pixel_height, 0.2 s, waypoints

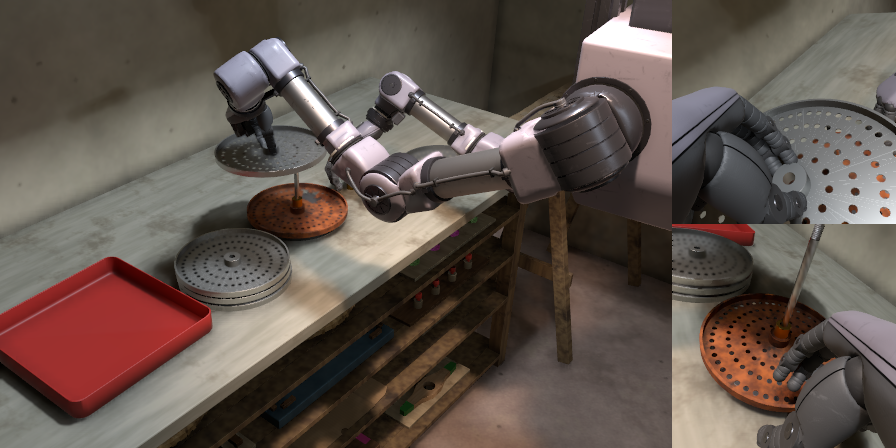R 30 799 1468, 0 95 -32, -100 -1 -2, 41, tips 15 19 125, 23 75 126, 5 75 125, -11 40 66, -27 38 59. L -133 646 1351, 27 96 12, 33 3 -95, 22, tips 15 -27 124, 22 -65 126, 5 -64 125, -12 -43 56, -28 -40 51. Base. Camera 866, 0 52 85, 100 1 0

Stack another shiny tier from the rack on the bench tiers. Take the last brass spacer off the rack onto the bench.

R332178073501500500500t500500500i500500500m500500500r500500500l500500500 L256161201500500500485t504473490i499517494m500511495r500500500l500501500 B500500500
